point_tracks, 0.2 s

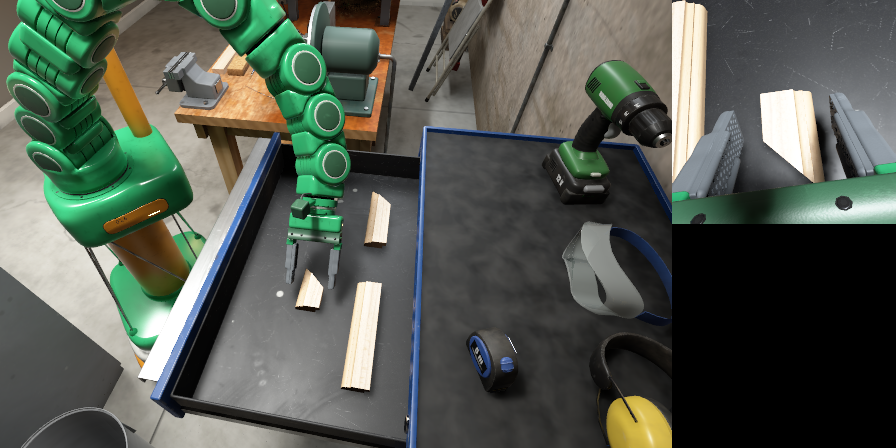R -47 103 701, -10 99 6, -99 -11 10, 68. Camera 651, -2 -65 -76
0: (316.5, 214.4, 0.694)
1: (333.3, 280.9, 0.697)
2: (287.2, 275.2, 0.706)

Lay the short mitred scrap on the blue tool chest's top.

0: (315.1, 225.7, 0.699)
1: (331.7, 291.8, 0.701)
2: (286.1, 285.8, 0.711)
